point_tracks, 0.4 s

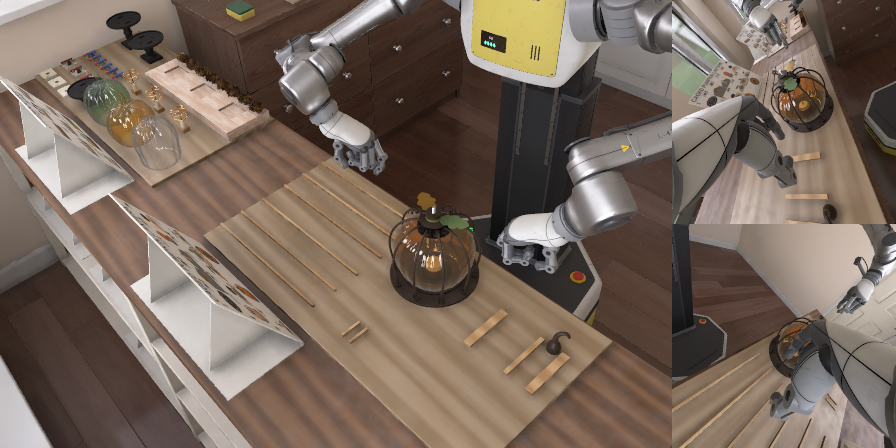R 56 -126 1470, 12 69 71, 88 25 -39, 39, tips 13 13 129, 16 89 130, 7 47 80, -11 44 71. L 350 73 1214, 11 71 69, 87 27 -41, 16, tips 16 -28 123, 18 -74 124, 7 -47 80, -11 -43 71. Base. Camera 1903, -10 -72 -69
0: (355.2, 122.8, 1.385)
1: (348.4, 163.2, 1.482)
2: (372.3, 169.1, 1.459)
3: (0.013, 0.013, 0.129)
4: (0.016, 0.089, 0.130)
5: (0.007, 0.047, 0.080)
6: (-0.011, 0.044, 0.071)
10: (532.2, 215.7, 1.131)
11: (535.4, 265.7, 1.207)
12: (515.9, 259.8, 1.222)
13: (0.016, -0.028, 0.123)
14: (0.018, -0.074, 0.124)
15: (0.007, -0.047, 0.080)
16: (-0.011, -0.043, 0.071)
base: (0.000, 0.000, 0.000)

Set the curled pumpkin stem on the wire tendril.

0: (355.1, 122.8, 1.385)
1: (348.3, 163.2, 1.482)
2: (372.3, 169.1, 1.459)
3: (0.012, 0.013, 0.129)
10: (567.0, 242.5, 1.107)
11: (568.6, 290.0, 1.185)
12: (547.2, 289.2, 1.192)
16: (-0.011, -0.044, 0.070)
